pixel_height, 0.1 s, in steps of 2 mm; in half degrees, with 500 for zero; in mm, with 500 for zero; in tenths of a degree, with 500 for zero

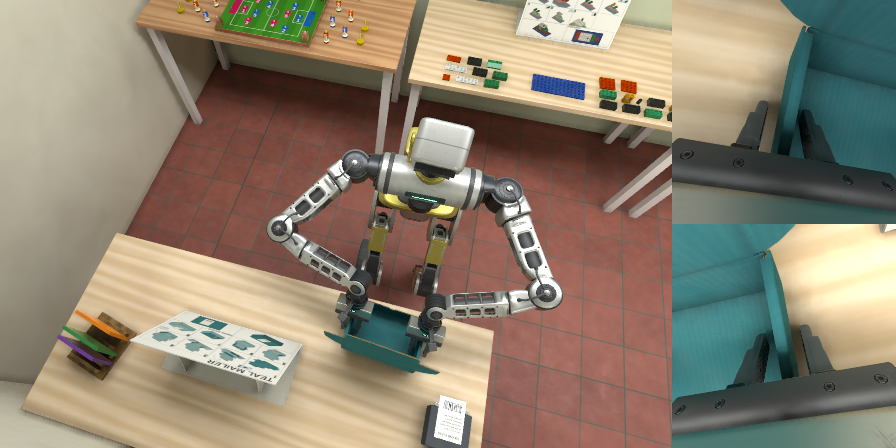R 14 1381 286, -14 88 -44, -95 1 31, 38. L 228 1381 212, -16 88 -45, -94 0 33, 38. Base. Camera 2188, -2 90 43, 100 2 0

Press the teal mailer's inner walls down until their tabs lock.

R349326405497501502500 L417350404496499501500 B500500500
